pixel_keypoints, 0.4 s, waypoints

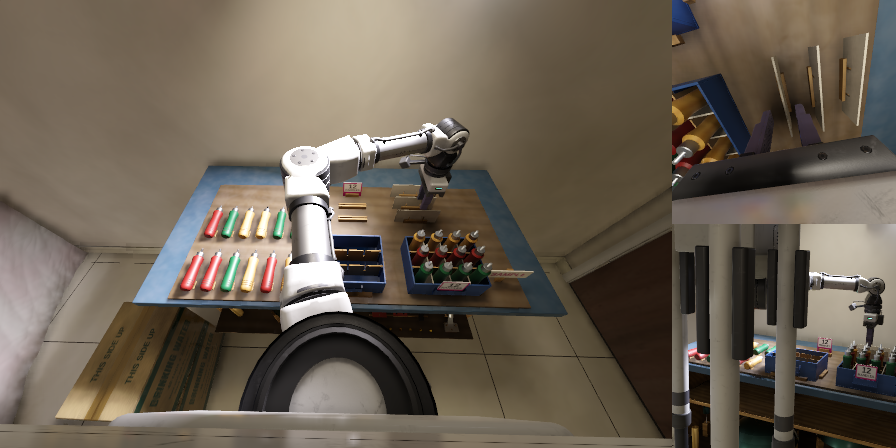R 271 -72 733, 1 61 79, 2 -79 61, 31. Base. Camera 1450, 0 -61 -79

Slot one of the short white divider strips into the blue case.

R592438555583485554580472543 B500500500
